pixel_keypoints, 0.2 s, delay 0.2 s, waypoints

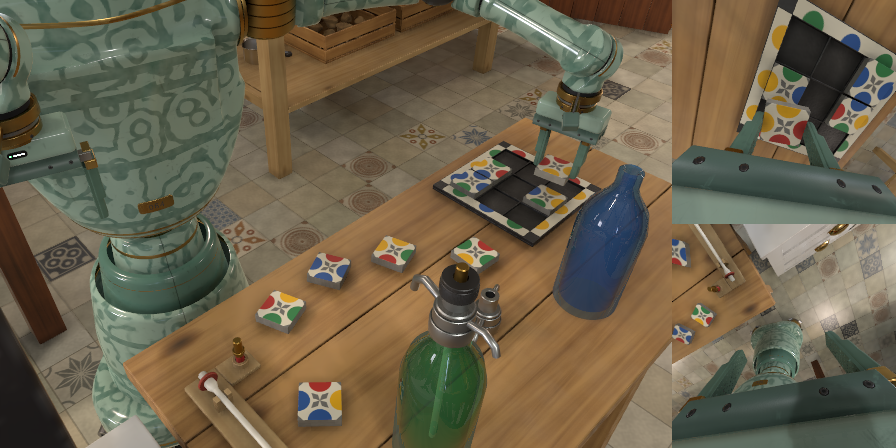R -334 -3 707, 1 76 65, -89 30 -33, 110. L 395 -107 1093, -2 76 65, -80 -40 45, 55. Base. Camera 1465, -1 -76 -65

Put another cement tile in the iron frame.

R176362500 L747332515714407516746430514 B500500500
